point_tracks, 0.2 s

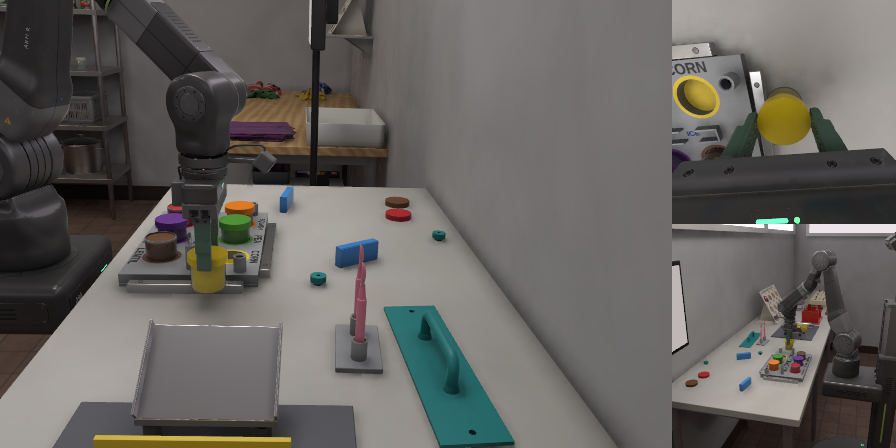R -190 44 842, -4 94 33, 6 34 -94, 58. Base. Camera 1268, 4 -94 -33
0: (203.8, 174.3, 0.802)
1: (210.7, 243.0, 0.879)
2: (202.8, 263.2, 0.806)
base: (0.000, 0.000, 0.000)

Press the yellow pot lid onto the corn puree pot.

0: (208.6, 149.3, 0.818)
1: (214.9, 219.4, 0.893)
2: (207.8, 236.3, 0.822)
